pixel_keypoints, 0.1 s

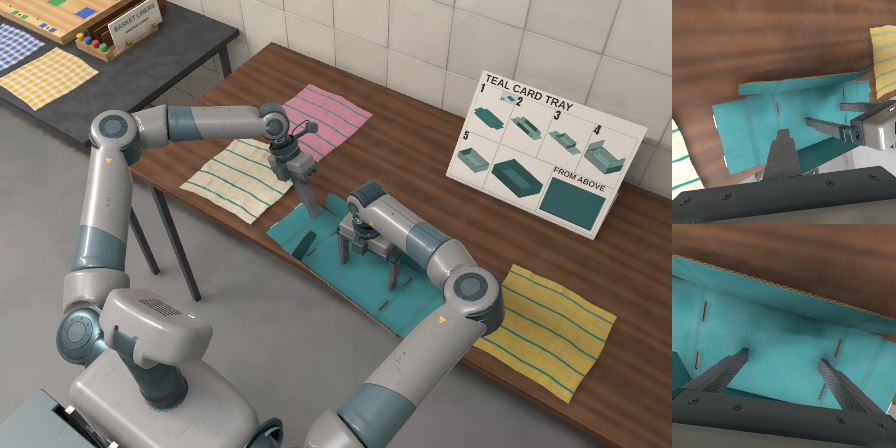R 79 116 1518, 4 64 77, 81 43 -40, 128. L -54 -31 1542, 35 78 52, 64 21 -74, 0. Base. Camera 1257, -4 -64 -77

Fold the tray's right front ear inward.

R531529505506553505557595503 L472396521491458516484456519 B500500500
